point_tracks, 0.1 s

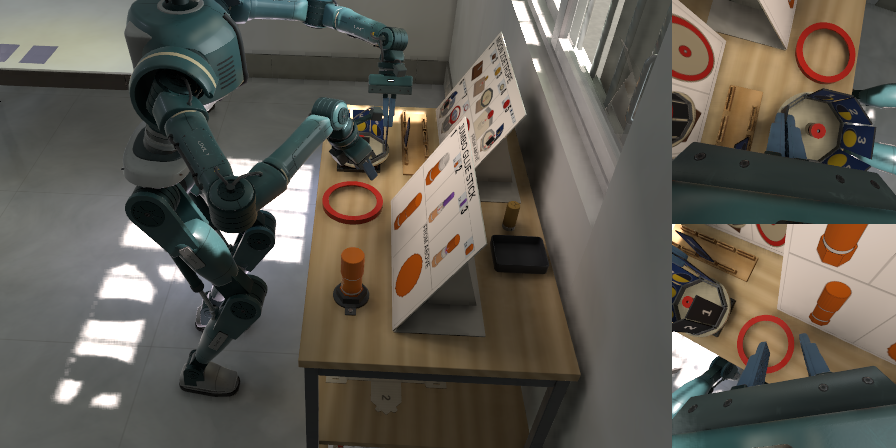R 67 -128 1528, 38 48 79, 58 55 -61, 43. L 136 -267 1735, -4 97 22, -100 -5 3, 2. Base. Camera 1087, 2 -74 -67
0: (344.9, 137.5, 1.433)
1: (356.0, 161.0, 1.547)
2: (372.4, 174.5, 1.509)
10: (389.7, 74.3, 1.708)
11: (382.8, 121.0, 1.735)
12: (391.1, 121.3, 1.734)
base: (0.000, 0.000, 0.000)

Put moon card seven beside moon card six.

10: (388.5, 75.4, 1.710)
11: (381.8, 122.0, 1.737)
12: (389.5, 122.4, 1.736)
